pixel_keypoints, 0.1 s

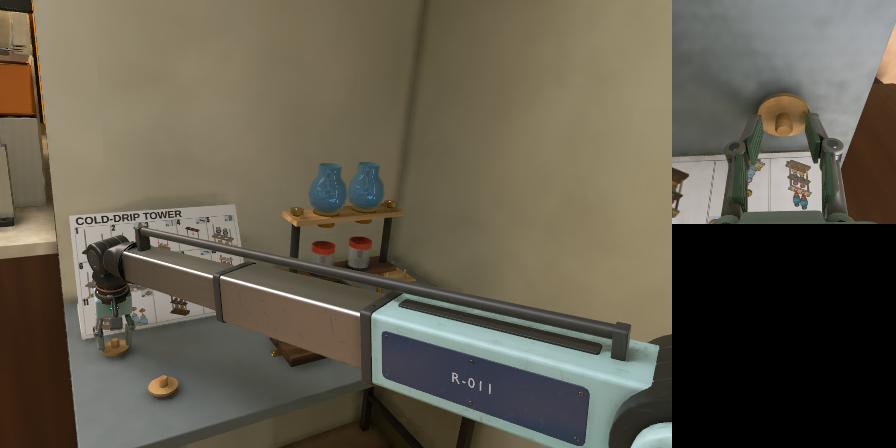R -505 264 1099, -17 88 45, -87 8 -49, 45. Camera 1433, 9 -95 -32

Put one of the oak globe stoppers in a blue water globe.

R278607500286668491274672509
